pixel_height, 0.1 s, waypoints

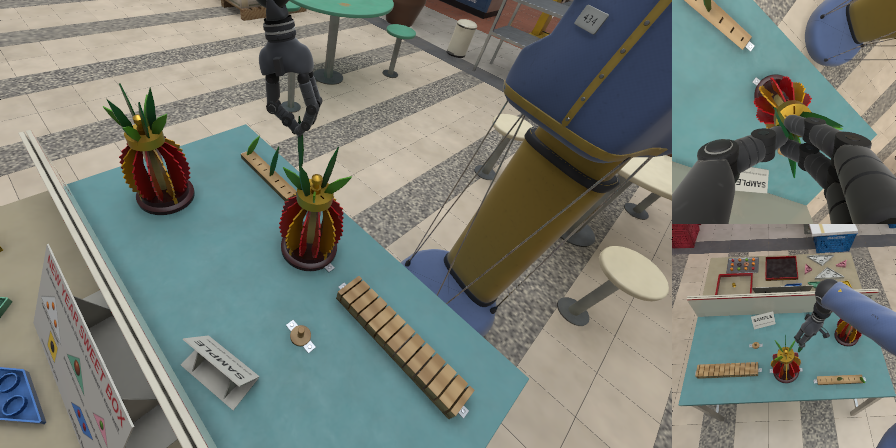R -31 433 659, 23 96 -16, 95 -26 -18, 0, tips 0 -7 175, 15 9 178, -15 6 176. Base. Camera 813, 10 76 65, 99 -13 0

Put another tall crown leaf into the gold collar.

R303132383500486500500t500507497i500492497m500497499 B500500500
